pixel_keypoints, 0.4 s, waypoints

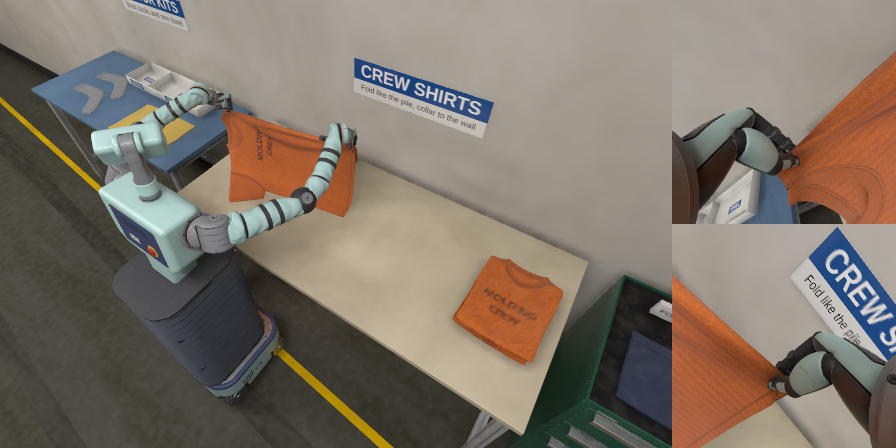R 63 -323 1583, 13 48 87, 43 -81 39, 0, tips 13 28 105, 18 40 105, 4 40 105. L -487 -527 1775, 13 48 87, -44 81 -38, 1, tips 12 -27 105, 18 -41 105, 2 -41 106. Base. Camera 1317, -3 -64 -77

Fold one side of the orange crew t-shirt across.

R511351498513384498515379498t504534483i496479488m500489493 L384297499393328500394327498t505466483i497520489m502512492 B500500500
